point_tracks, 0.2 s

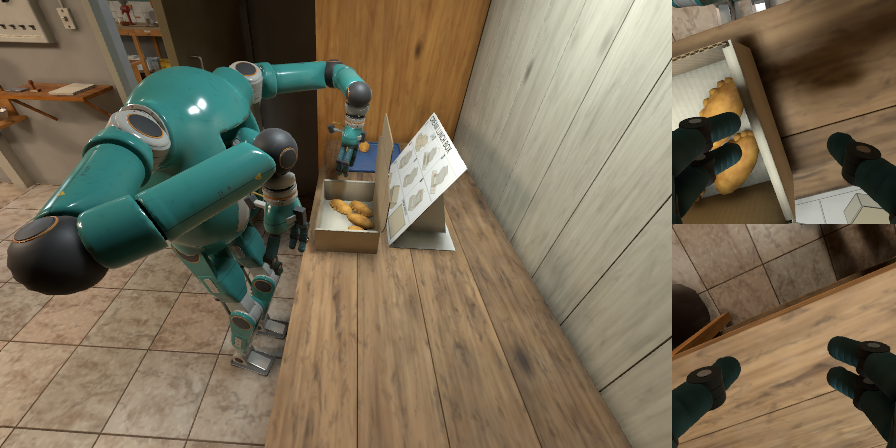R -100 67 626, -1 78 63, 39 -57 72, 58, tips 0 -38 145, 12 37 147, -12 37 147. L 39 -191 1007, -12 76 64, 40 -55 73, 58, tips 0 38 145, 12 -37 147, -12 -37 147. Base. Camera 599, 2 -78 -62
0: (281.4, 208.4, 0.550)
1: (277.1, 267.8, 0.597)
2: (296.2, 243.3, 0.654)
3: (0.000, -0.038, 0.145)
4: (0.012, 0.037, 0.147)
5: (-0.012, 0.037, 0.147)
10: (351.9, 132.0, 0.931)
11: (350.6, 161.5, 1.036)
12: (342.1, 171.0, 0.979)
13: (0.000, 0.038, 0.145)
14: (0.012, -0.037, 0.147)
15: (-0.012, -0.037, 0.147)
base: (0.000, 0.000, 0.000)

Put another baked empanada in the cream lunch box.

0: (281.2, 208.3, 0.550)
1: (277.0, 267.7, 0.597)
2: (296.1, 243.2, 0.654)
3: (0.000, -0.038, 0.146)
5: (-0.012, 0.038, 0.147)
10: (356.0, 123.8, 0.986)
11: (351.4, 152.2, 1.092)
12: (350.0, 162.0, 1.032)
